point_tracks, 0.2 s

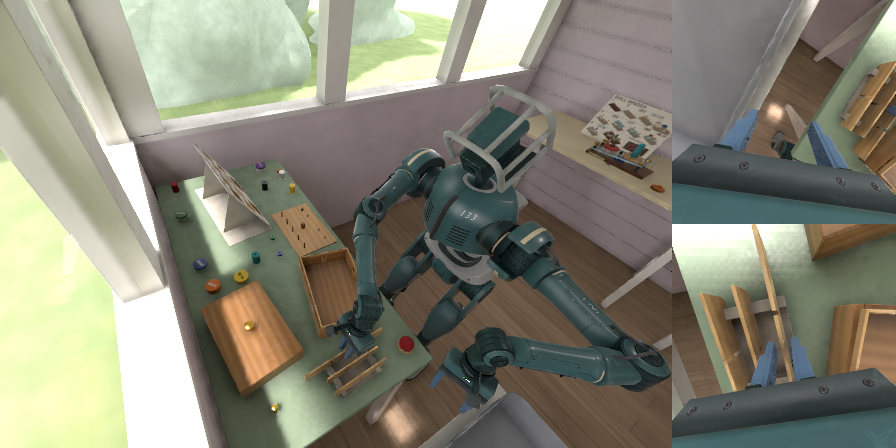R 29 377 904, -25 76 60, -54 -62 57, 20. L 276 416 738, -23 79 57, -74 -52 42, 70. Base. Camera 949, 8 -71 -70
0: (356.7, 326.7, 0.832)
1: (348.7, 354.9, 0.892)
2: (341.1, 343.4, 0.915)
10: (472.1, 368.0, 0.669)
11: (432.1, 379.9, 0.757)
12: (465.4, 407.8, 0.719)
base: (0.000, 0.000, 0.000)

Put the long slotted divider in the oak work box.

0: (355.9, 329.4, 0.843)
1: (348.0, 357.2, 0.903)
2: (340.5, 345.7, 0.926)
10: (472.2, 368.0, 0.669)
11: (432.1, 380.0, 0.757)
12: (465.4, 407.8, 0.719)
